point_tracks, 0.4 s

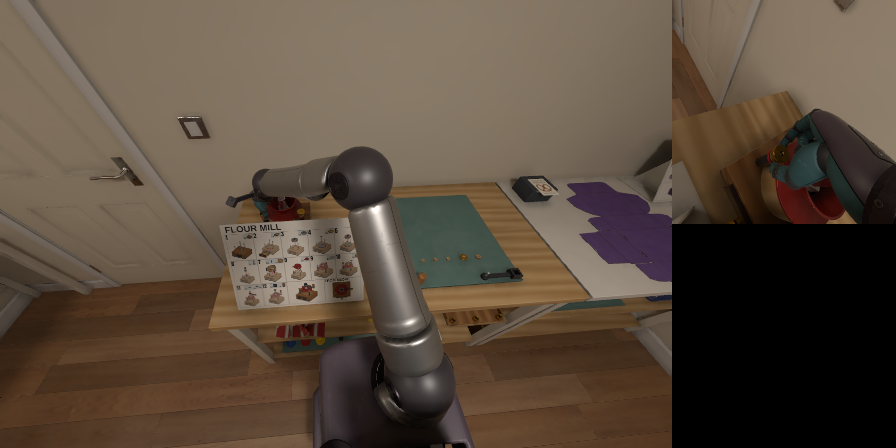R -266 -40 823, 0 66 76, -57 -62 54, 15, tips 16 26 125, 15 69 125, 6 45 69, -10 42 62, -22 41 56. Base. Camera 758, 0 -65 -76
0: (253.6, 186.7, 0.732)
1: (264.4, 215.0, 0.813)
2: (260.6, 209.2, 0.832)
3: (0.016, 0.026, 0.125)
4: (0.015, 0.069, 0.125)
5: (0.006, 0.045, 0.069)
6: (-0.010, 0.042, 0.062)
7: (-0.022, 0.041, 0.056)
base: (0.000, 0.000, 0.000)

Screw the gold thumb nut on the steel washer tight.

0: (253.6, 186.6, 0.732)
1: (263.9, 214.2, 0.816)
2: (261.0, 209.9, 0.830)
3: (-0.003, 0.033, 0.125)
4: (0.032, 0.062, 0.126)
5: (0.006, 0.045, 0.068)
6: (-0.010, 0.042, 0.061)
7: (-0.021, 0.041, 0.055)
